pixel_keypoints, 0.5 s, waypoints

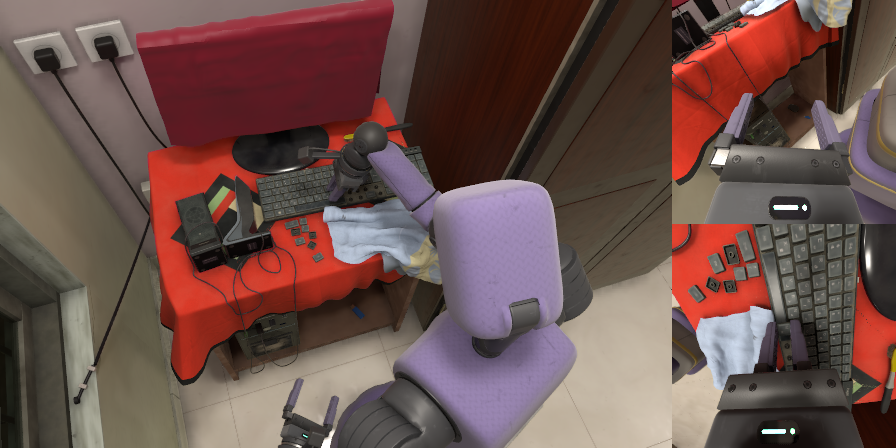R -5 -68 1149, -38 49 78, -17 -87 46, 15. L -38 321 1039, 29 -77 56, 84 49 24, 68. Camera 1786, 2 -47 -88

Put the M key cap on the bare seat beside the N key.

R523389510502449510498433507 L458847500499766500459737500
